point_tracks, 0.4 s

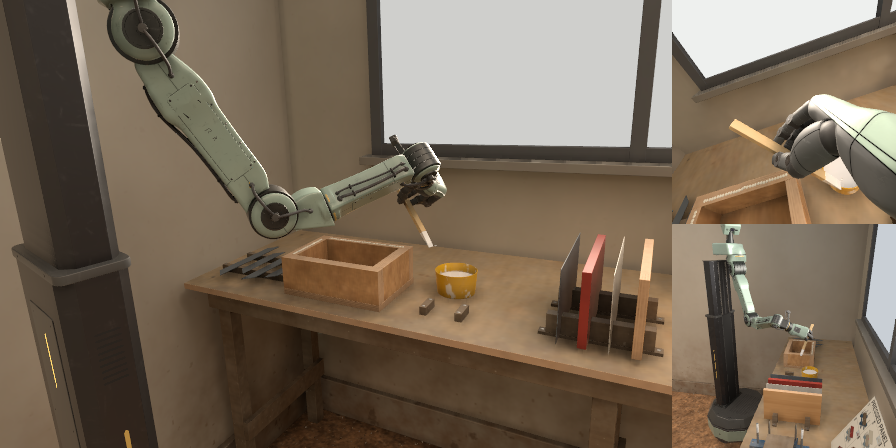R 191 -68 1409, -40 45 80, 84 -17 51, 10, tips 20 40 148, 31 68 150, 8 70 150, -14 51 68. Base. Camera 580, -6 -96 -27
0: (430.8, 173.7, 1.313)
1: (402.1, 198.3, 1.401)
2: (410.8, 196.7, 1.416)
3: (0.020, 0.040, 0.148)
4: (0.031, 0.068, 0.150)
5: (0.008, 0.070, 0.150)
6: (-0.014, 0.051, 0.068)
base: (0.000, 0.000, 0.000)

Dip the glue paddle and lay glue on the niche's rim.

0: (396.9, 177.7, 1.292)
1: (367.6, 202.8, 1.374)
2: (373.1, 201.5, 1.387)
3: (0.023, 0.067, 0.138)
4: (0.028, 0.052, 0.143)
5: (0.008, 0.060, 0.145)
6: (-0.013, 0.051, 0.068)
